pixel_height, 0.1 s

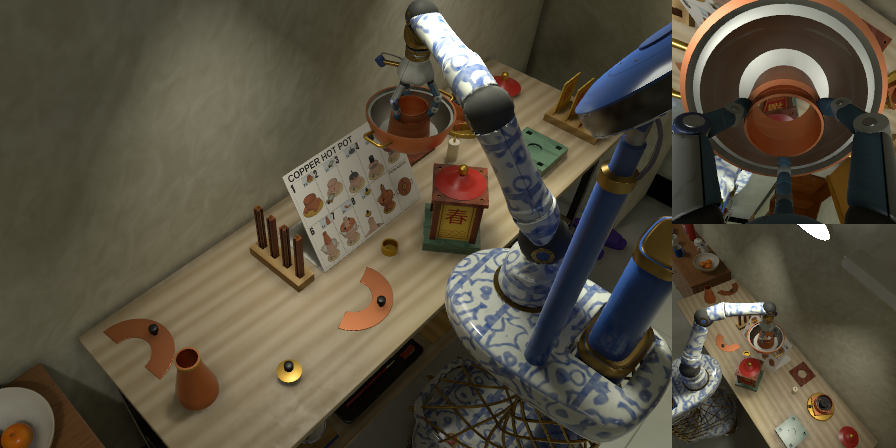R 192 942 1280, 0 100 0, 77 0 63, 80, tips 0 -48 146, 42 24 146, -41 24 146. Base. Camera 1339, 0 73 68, 100 0 0

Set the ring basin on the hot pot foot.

R411105399500500500485t500529493i463479487m537478486 B500461501
